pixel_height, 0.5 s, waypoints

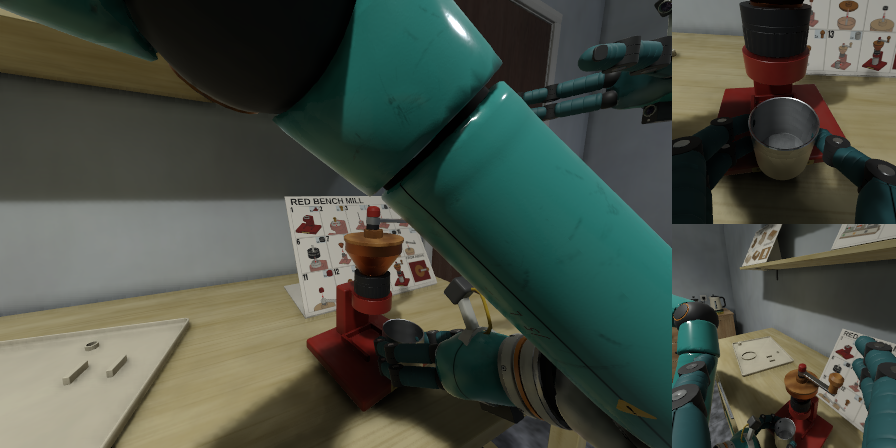R 228 -112 268, -98 7 20, 19 -6 98, 126, tips 0 -75 146, 12 74 147, -12 74 147. L 100 214 293, -39 43 81, 90 1 43, 52, tips 0 35 145, 12 -35 147, -12 -34 147. Base. Camera 274, 0 14 99, 100 0 0

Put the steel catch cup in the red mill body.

R539092385 L398339060500500500485t500489498i500509499m500508499
